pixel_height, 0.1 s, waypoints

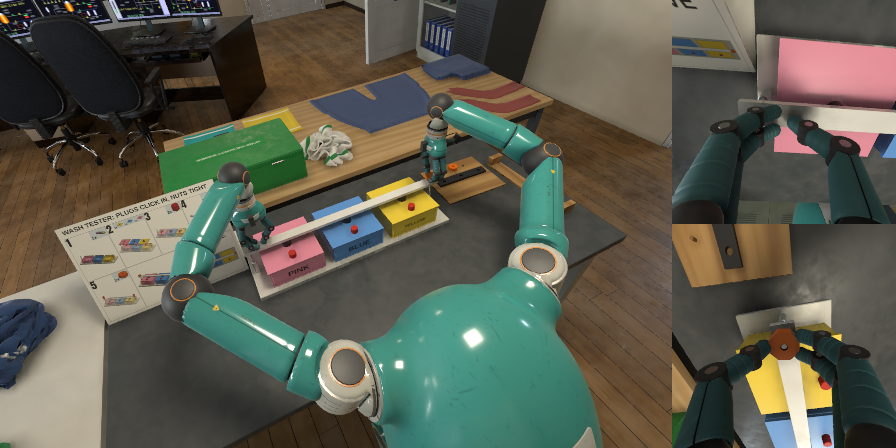R 249 703 891, 0 100 -1, 31 -1 -95, 24, tips 0 -22 145, 12 20 146, -12 19 146. L -283 709 646, 0 100 1, 90 -1 44, 6, tips 0 12 145, 12 -11 146, -12 -11 146. Base. Camera 850, -6 71 70, 100 9 0

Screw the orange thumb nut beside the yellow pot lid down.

R430174147500446500486t500528486i500478491m500479492 L258242133499499501502t500502502i500499501m500500501 B500500500
